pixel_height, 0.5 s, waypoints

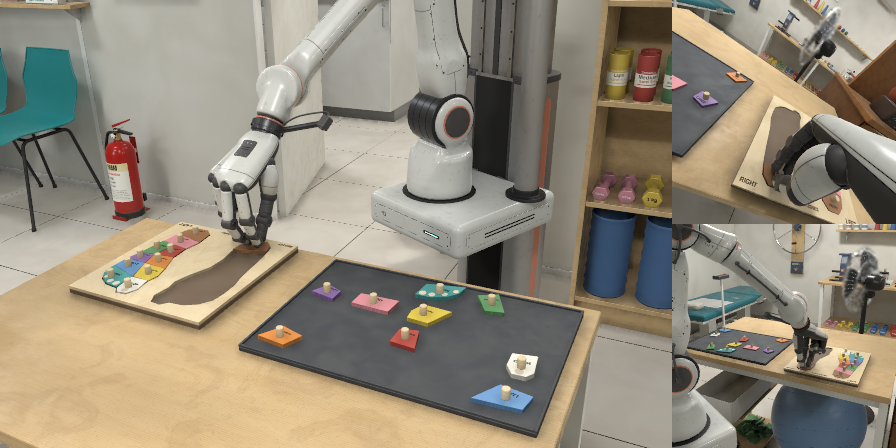R -175 546 1197, 1 100 -3, -60 -2 -80, 2, tips 22 54 176, 34 76 178, 9 78 178, -14 58 88, -31 56 79. Camera 588, -2 40 91, 100 4 0

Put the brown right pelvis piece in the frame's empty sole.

R255234042500500500507t500496500i500504501m500504500r500500501l501500501
